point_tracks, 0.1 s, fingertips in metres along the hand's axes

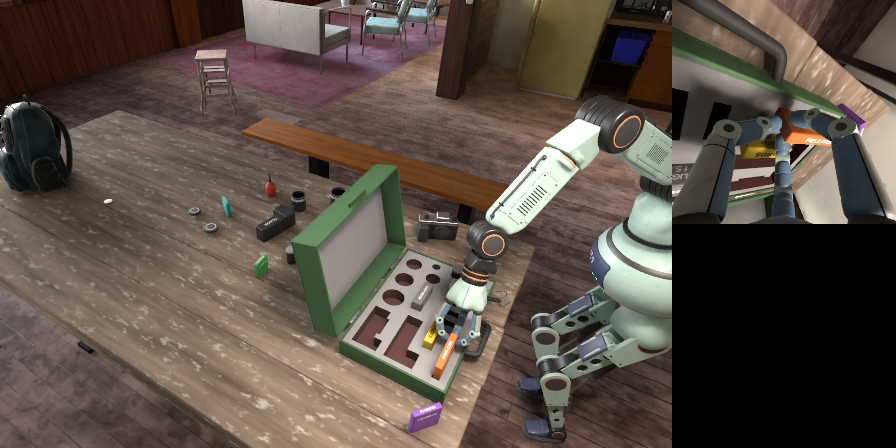R 281 270 1049, -22 94 27, -47 14 -87, 15, tips 0 -11 144, 16 7 145, -16 7 145. Base. Camera 921, 1 -80 -60
0: (468.0, 291.2, 1.016)
1: (454.4, 333.5, 1.064)
2: (451.0, 338.9, 1.033)
3 thumb: (0.000, -0.011, 0.144)
4 index: (0.016, 0.007, 0.145)
5 middle: (-0.016, 0.007, 0.145)
base: (0.000, 0.000, 0.000)

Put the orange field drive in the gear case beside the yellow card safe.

0: (469.4, 287.2, 1.013)
1: (455.8, 329.7, 1.062)
2: (452.3, 335.1, 1.030)
3 thumb: (0.000, -0.012, 0.144)
